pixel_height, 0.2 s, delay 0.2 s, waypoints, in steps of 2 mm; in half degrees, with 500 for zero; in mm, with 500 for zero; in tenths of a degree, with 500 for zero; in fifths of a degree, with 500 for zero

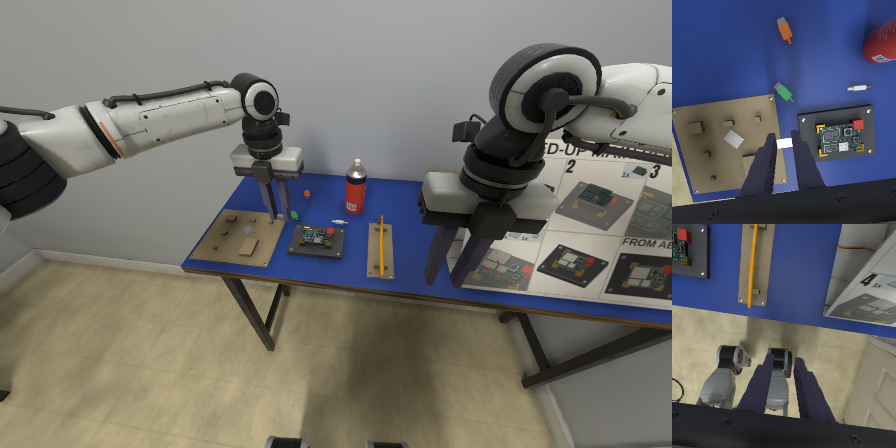R 168 319 203, -1 100 -8, 99 0 -13, 30. L -134 383 416, 0 100 1, 99 1 -12, 22. Base. Head 2 45. Camera 1250, 0 71 71, 100 0 0

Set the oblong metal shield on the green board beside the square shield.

R442275466501500500500 L306228428499501499497 B500500500 E500498
